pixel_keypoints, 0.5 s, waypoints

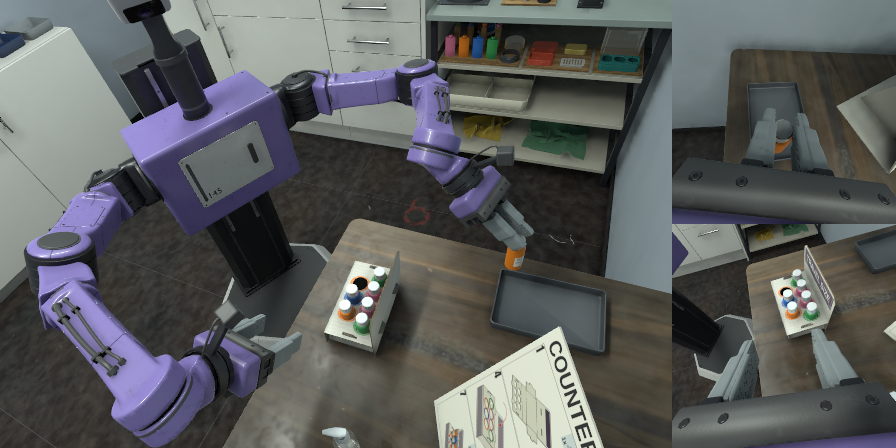R -93 169 643, 49 -12 86, 85 28 -45, 60. L 312 21 714, 71 70 6, -61 66 -44, 21. Base. Camera 777, -17 -65 -74

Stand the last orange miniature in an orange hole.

R382710500419647500460678500 L515425596562488614566477603 B500500500
